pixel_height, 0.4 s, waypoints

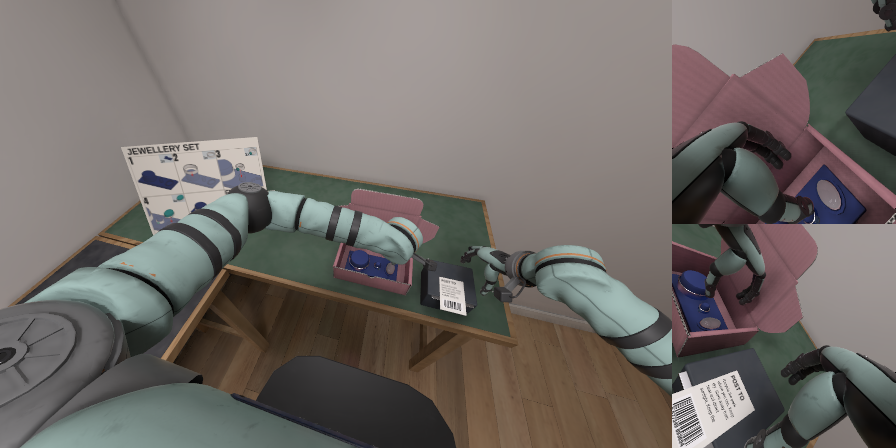R 325 485 262, 0 100 1, -12 -1 99, 71, tips 13 -3 105, 18 81 105, 3 81 105. L 161 525 350, 1 100 0, -33 0 -94, 44, tips 12 -11 104, 18 -68 105, 3 -67 105. Base. Head 16 47. Camera 627, -1 75 66, 100 1 0

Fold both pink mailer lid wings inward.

R472272144501494500499t500501500i500499500m500499500 L394251107501506500501t500500500i500500500m500499500 B500500500
